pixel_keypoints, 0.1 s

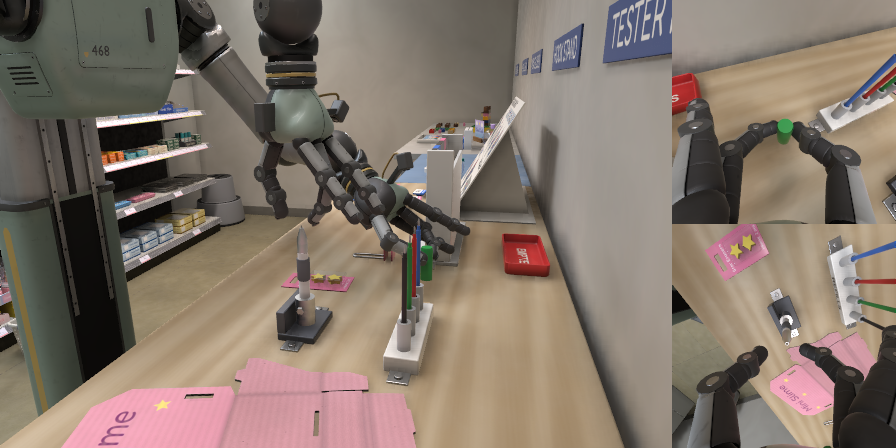R -48 -19 615, 2 96 27, 80 14 -58, 36, tips 0 -28 145, 23 102 129, 0 26 147, -23 103 129. L 135 44 743, 59 71 -39, -70 21 -68, 10, tips 0 16 144, 23 -88 141, 0 -12 146, -23 -88 141. Camera 1134, -3 -96 -27

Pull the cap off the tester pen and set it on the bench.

R456330498443472501479482497t500500501i500500500m500501500r500501500 L539478507584561513591556503t500468480i500498499m500546464r500498499
